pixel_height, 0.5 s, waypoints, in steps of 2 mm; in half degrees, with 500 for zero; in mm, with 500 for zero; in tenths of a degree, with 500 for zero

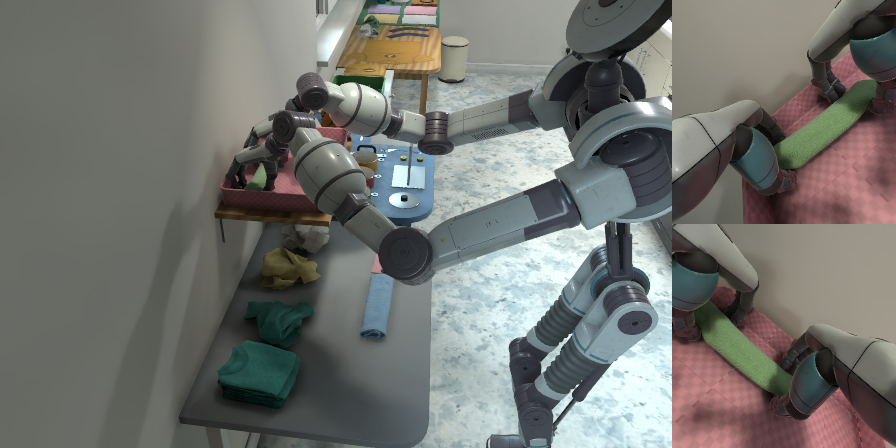R -211 795 1530, -10 99 2, -99 -10 -3, 52, tips 21 22 153, 30 95 155, 6 94 154. L -235 799 1370, -10 100 1, 95 9 -31, 46, tips 21 -25 153, 29 -89 154, 6 -92 154. Base. Camera 1892, -1 56 83, 100 1 0

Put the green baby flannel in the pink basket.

R268156555500500500504t500498500i500502500m500502500 L254185551500500500509t500504500i500494501m500496501 B500500500
